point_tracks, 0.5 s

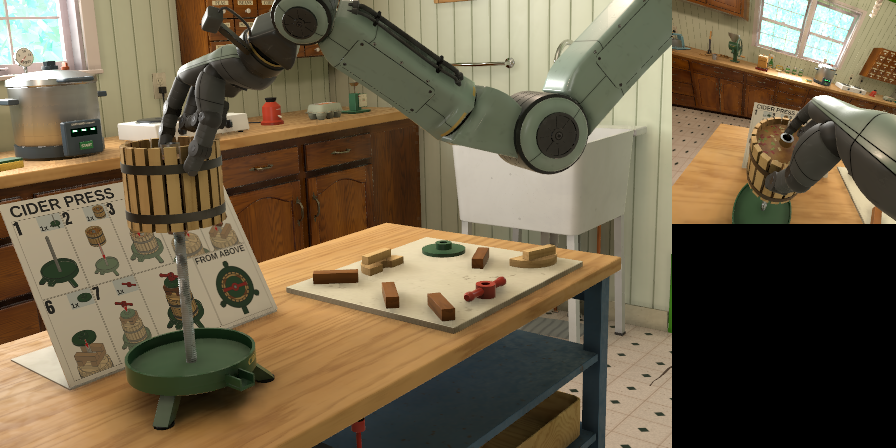R -207 -98 1041, -41 90 18, -52 -38 76, 51, tips 18 8 149, 18 102 150, 8 54 76, -14 51 68. Base. Camera 482, -5 -97 -23
0: (212.2, 63.4, 1.020)
1: (187.6, 156.9, 1.014)
2: (168.0, 140.1, 1.068)
3: (0.018, 0.008, 0.149)
4: (0.018, 0.102, 0.150)
5: (0.008, 0.054, 0.076)
6: (-0.014, 0.051, 0.068)
base: (0.000, 0.000, 0.000)

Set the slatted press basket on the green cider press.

0: (214.4, 67.8, 1.021)
1: (187.1, 159.2, 1.021)
2: (171.7, 145.5, 1.063)
3: (0.020, 0.041, 0.145)
4: (0.023, 0.072, 0.146)
